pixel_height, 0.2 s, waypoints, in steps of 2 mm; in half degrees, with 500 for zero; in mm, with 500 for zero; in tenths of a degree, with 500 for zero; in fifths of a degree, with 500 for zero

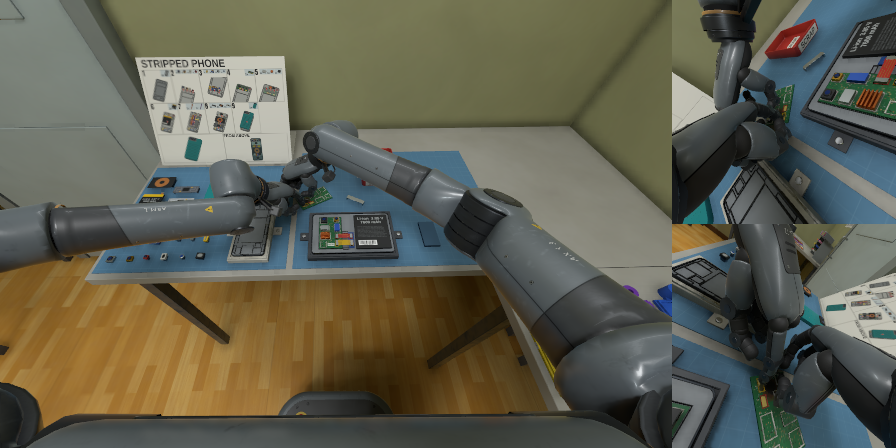R -106 522 519, -3 100 1, -98 -3 19, 3, tips 17 32 107, 25 60 109, 6 44 75, -13 40 67. L -135 523 439, -1 100 -4, -44 -4 -90, 0, tips 35 -77 95, 30 -114 119, 6 -40 65, -13 -38 59. Base. Head 0 52. Camera 1339, 0 78 62, 100 0 0

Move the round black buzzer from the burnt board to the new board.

R298195407499500500501t500500500i500500500m500500500r500500500 L284219404497500502500t500500500i499507503m500500501r500500500 B500500500 E500499
